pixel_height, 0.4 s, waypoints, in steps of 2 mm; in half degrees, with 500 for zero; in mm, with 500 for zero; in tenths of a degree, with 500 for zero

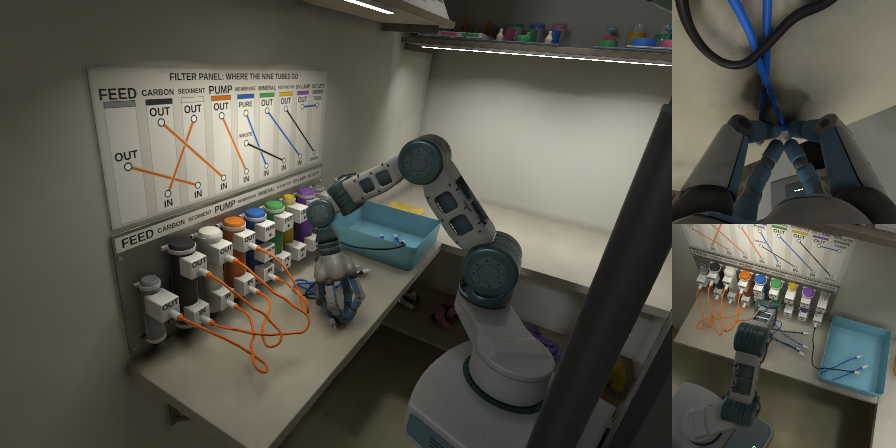R 71 598 810, 29 89 -34, 88 -39 -27, 13, tips 0 -18 157, 20 0 157, 0 13 154, -14 0 154. Base. Camera 1472, 3 40 92, 100 -8 0

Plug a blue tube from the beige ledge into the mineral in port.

R343314437500500500495t500503499i493500497m500498500r501500500 B500500500
